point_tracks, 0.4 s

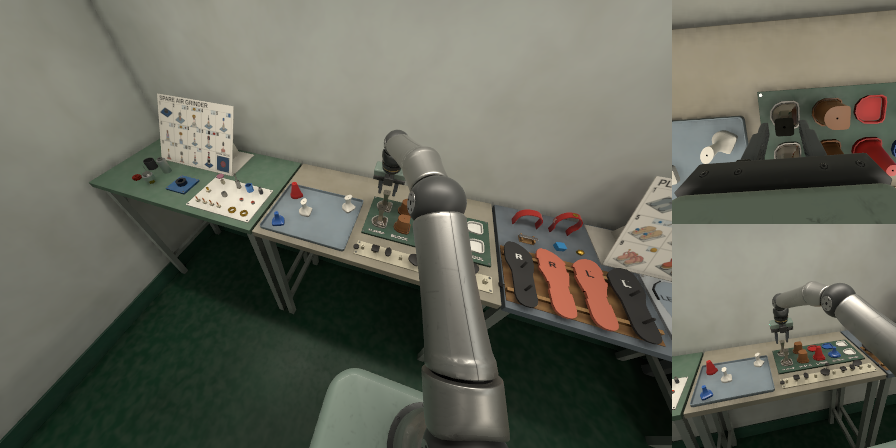R 196 -126 929, 5 55 84, 95 24 -21, 43. Base. Camera 706, 0 -66 -75
0: (390.7, 167.0, 0.828)
1: (378.1, 188.5, 0.935)
2: (394.3, 191.9, 0.922)
base: (0.000, 0.000, 0.000)

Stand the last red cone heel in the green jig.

0: (372.5, 162.6, 0.782)
1: (358.6, 181.2, 0.895)
2: (377.2, 183.9, 0.891)
